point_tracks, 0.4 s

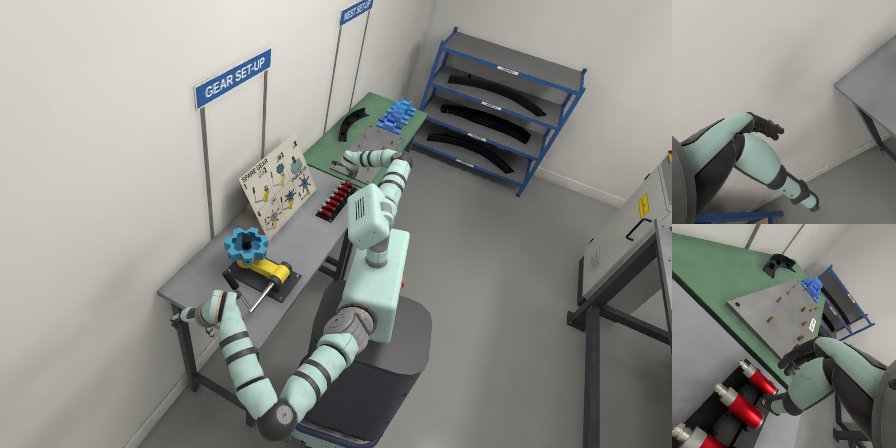R 71 -223 2022, -15 71 69, 45 -58 68, 39, tips 13 13 104, 18 65 105, 4 65 105. L -393 290 1140, -15 70 69, 96 28 -8, 81, tips 13 10 103, 18 -89 104, 3 -89 105. Base. Camera 1301, 15 -70 -69
0: (353.9, 157.9, 1.939)
1: (346.9, 180.8, 2.002)
2: (352.0, 174.8, 2.042)
3: (0.013, 0.013, 0.104)
4: (0.018, 0.065, 0.105)
5: (0.004, 0.065, 0.105)
10: (189.5, 303.0, 1.057)
11: (210.4, 333.1, 1.136)
12: (176.8, 322.1, 1.144)
13: (0.013, 0.010, 0.103)
14: (0.018, -0.089, 0.104)
15: (0.003, -0.089, 0.105)
base: (0.000, 0.000, 0.000)

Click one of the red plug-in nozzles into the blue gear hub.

0: (351.9, 162.0, 1.965)
1: (345.7, 184.0, 2.032)
2: (349.6, 179.1, 2.065)
3: (0.012, 0.017, 0.104)
4: (0.018, 0.061, 0.105)
5: (0.004, 0.061, 0.105)
10: (189.5, 303.1, 1.057)
11: (210.4, 333.1, 1.136)
12: (176.7, 322.1, 1.144)
